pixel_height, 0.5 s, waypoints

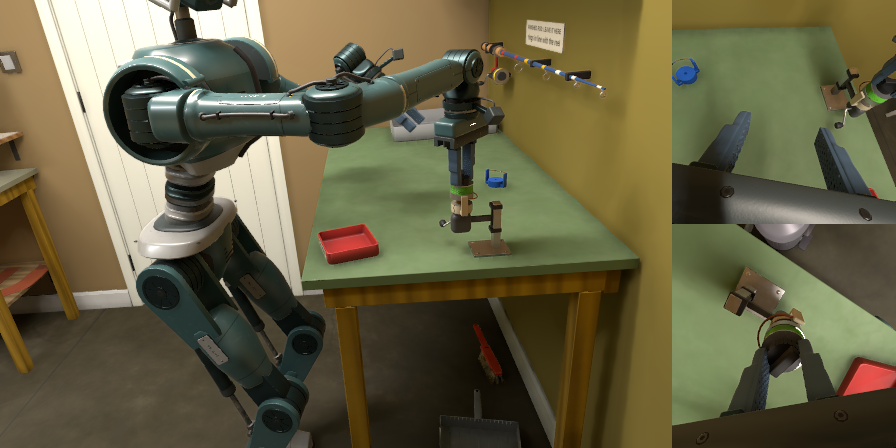R 216 335 924, 1 100 1, -75 1 -66, 29. L 155 268 1140, 65 70 -29, -41 0 -91, 64. Base. Camera 503, -4 41 91, 99 10 0

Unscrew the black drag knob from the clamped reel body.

R462174170500372500490 L414121234500500500500 B500500500
